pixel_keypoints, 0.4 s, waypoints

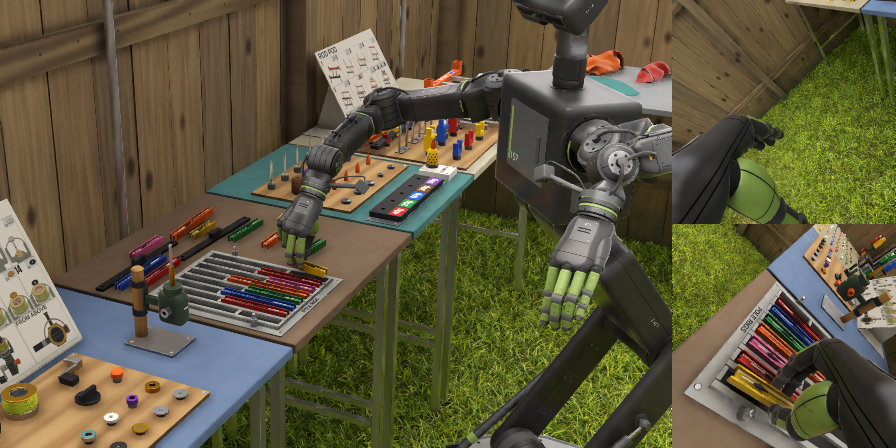R -76 78 2154, -11 90 43, -43 35 -83, 13, tips 15 33 124, 24 61 125, 6 61 126, -10 43 56, -22 42 51. L 348 123 1518, -2 92 39, 55 -31 78, 96, tips 15 12 123, 21 -106 124, 4 -106 125, -13 -107 122, -28 -104 102. Base. Camera 1753, 1 -92 -39

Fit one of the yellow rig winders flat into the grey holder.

R470487502468558500464563505t501512496i499494498m500494498r500500500l501499500 L734511500 B500500500
